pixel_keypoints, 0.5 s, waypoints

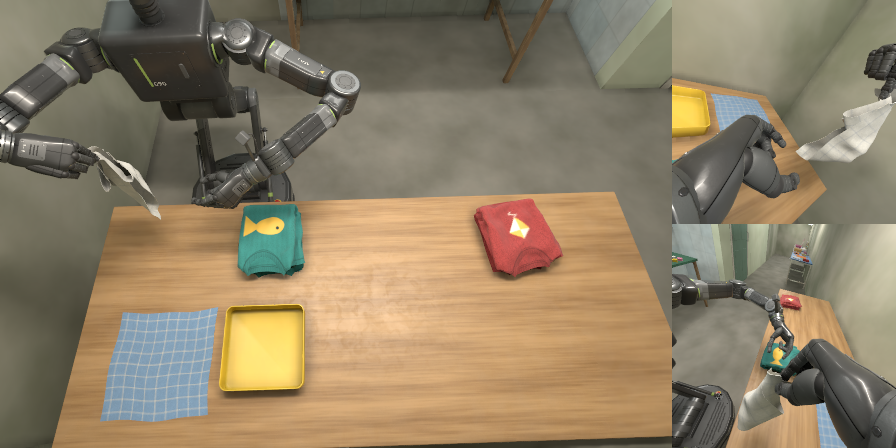R -537 -145 790, 11 4 99, 98 13 -11, 0, tips 13 39 125, 16 52 126, 6 45 63, -10 43 56, -22 42 51. L -354 -87 940, -90 -2 43, 22 -89 41, 28, tips 15 -17 124, 15 -76 125, 7 -44 74, -10 -40 66, -22 -39 60. Base. Camera 1074, -1 -42 -91

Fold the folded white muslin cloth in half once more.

R210368494250399493259398496t505528487i505473487m500500501r500500500l500500500 L400447500367439498361458502t500500500i500500500m500500500r500499500l500500500 B500500500
